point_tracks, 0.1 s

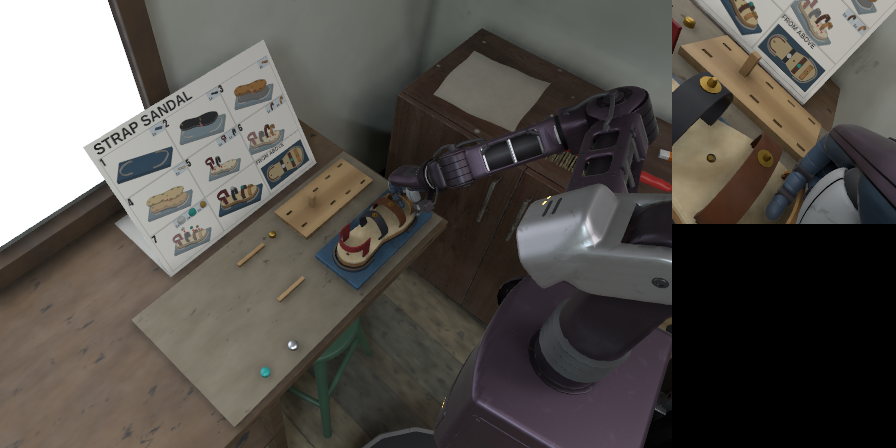R 133 -43 1148, -4 58 81, -75 -56 37, 24, tips 5 -2 103, 17 30 94, 6 39 53, -9 36 47, -18 36 43. Base. Camera 960, 3 -58 -81
0: (406.6, 163.9, 1.050)
1: (406.6, 208.0, 1.140)
2: (390.2, 196.7, 1.156)
3: (0.005, -0.002, 0.103)
4: (0.017, 0.030, 0.094)
5: (0.006, 0.039, 0.053)
6: (-0.009, 0.036, 0.047)
7: (-0.018, 0.036, 0.043)
base: (0.000, 0.000, 0.000)

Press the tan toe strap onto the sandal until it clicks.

0: (407.7, 163.0, 1.047)
1: (407.7, 207.4, 1.136)
2: (391.2, 196.0, 1.152)
4: (0.018, 0.030, 0.094)
6: (-0.009, 0.036, 0.046)
7: (-0.018, 0.035, 0.043)
base: (0.000, 0.000, 0.001)
